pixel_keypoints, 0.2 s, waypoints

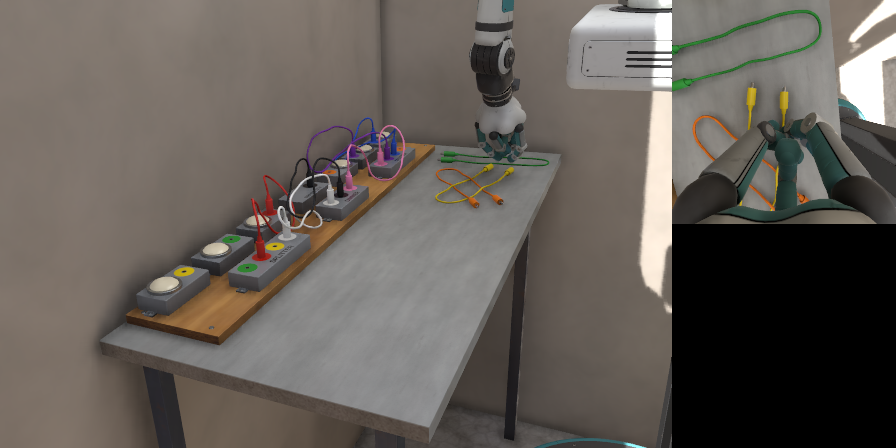R 377 -155 1415, 28 69 66, 10 67 -74, 23, tips 0 22 113, -5 5 130, 8 12 146, 16 -17 85, -13 -4 147. Base. Camera 473, -5 -92 -38

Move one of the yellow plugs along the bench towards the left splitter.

R666344522667397523674417520t500504496i491500490m499500499r497500508l499500500 B500500500
